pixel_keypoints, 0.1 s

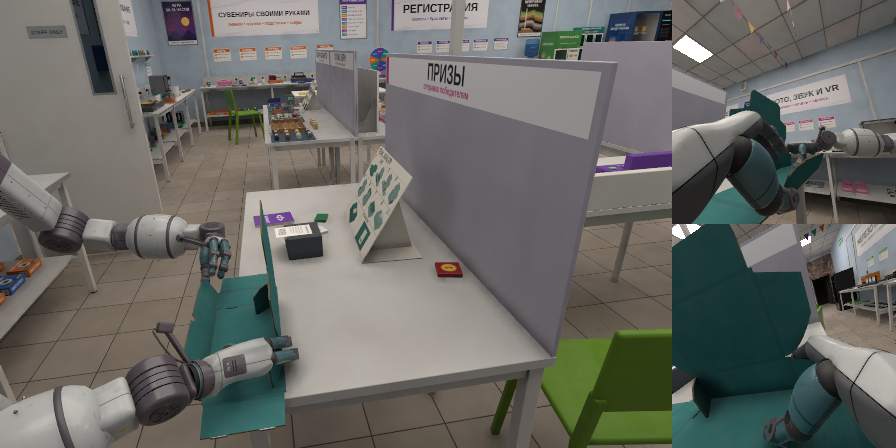R -153 271 890, 12 22 97, 97 -22 -7, 80, tips 25 8 154, 30 108 154, 6 109 155. L -335 144 1125, 7 78 -63, -53 56 64, 56, tips 22 -20 153, 30 -96 155, 6 -96 154. Base. Camera 1400, -3 -92 -39

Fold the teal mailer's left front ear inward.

R410705513412705511449691510t474512496i499499500m500499499 L388525490381587483389567488t500500500i499500500m500500500 B500500500
